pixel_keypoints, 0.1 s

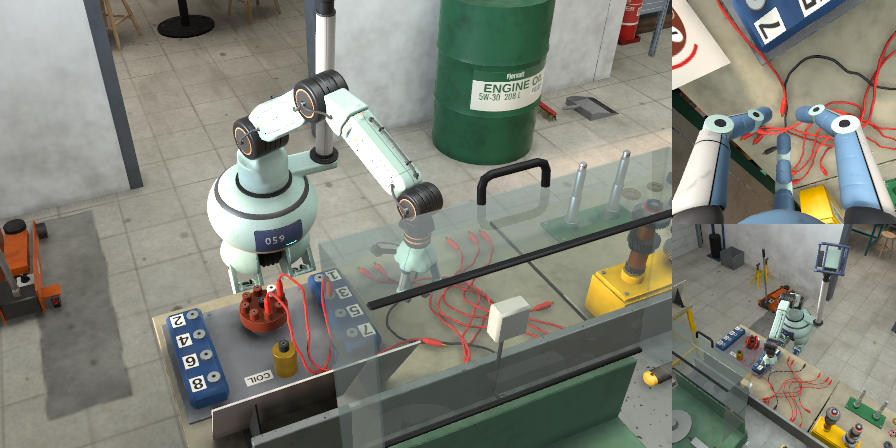R 181 156 1613, 1 80 60, 60 -49 63, 32, tips 0 -24 147, 21 12 147, -21 12 146. Base. Camera 1280, -3 -80 -60

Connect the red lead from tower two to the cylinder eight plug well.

R589559510582630507589605513t500501500i500500500m500500500
